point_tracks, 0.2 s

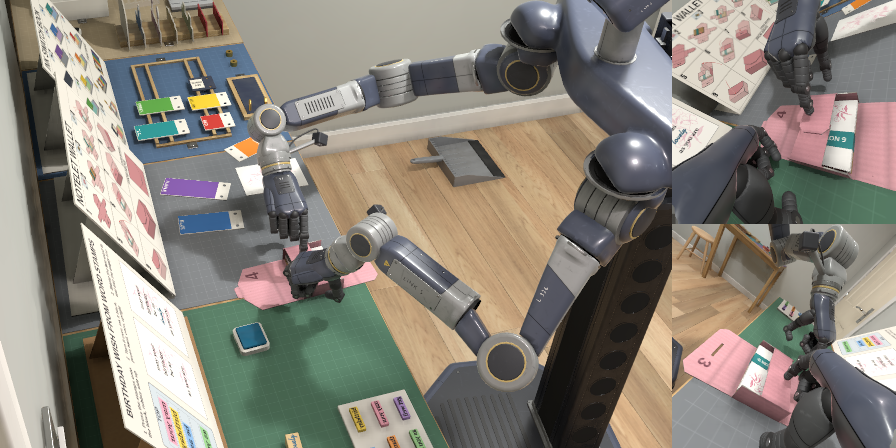R -80 33 1791, 2 87 49, 33 46 -83, 49, tips 15 3 124, 15 90 126, 6 43 75, -10 40 66, -21 39 60. L -40 133 1698, -1 73 68, 92 27 -28, 26, tips 16 -19 106, 16 -75 108, 6 -43 74, -10 -40 66, -21 -39 59. Base. Camera 2055, 5 -75 -66
0: (291.8, 185.4, 1.732)
1: (289.6, 231.4, 1.819)
2: (300.0, 247.8, 1.762)
3: (0.015, 0.003, 0.124)
4: (0.015, 0.090, 0.126)
5: (0.006, 0.043, 0.075)
6: (-0.010, 0.040, 0.066)
7: (-0.021, 0.039, 0.060)
10: (312.9, 248.4, 1.615)
11: (324.7, 297.4, 1.691)
12: (302.4, 290.3, 1.704)
13: (0.016, -0.019, 0.106)
14: (0.016, -0.075, 0.108)
15: (0.006, -0.043, 0.074)
16: (-0.010, -0.040, 0.066)
17: (-0.021, -0.039, 0.059)
base: (0.000, 0.000, 0.000)

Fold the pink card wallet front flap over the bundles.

0: (291.5, 185.6, 1.732)
1: (289.4, 231.7, 1.819)
2: (299.7, 248.1, 1.763)
3: (0.016, 0.003, 0.124)
4: (0.015, 0.091, 0.126)
5: (0.006, 0.043, 0.074)
10: (312.6, 248.3, 1.616)
11: (324.7, 297.4, 1.692)
12: (302.2, 290.2, 1.705)
13: (0.016, -0.018, 0.106)
15: (0.006, -0.044, 0.074)
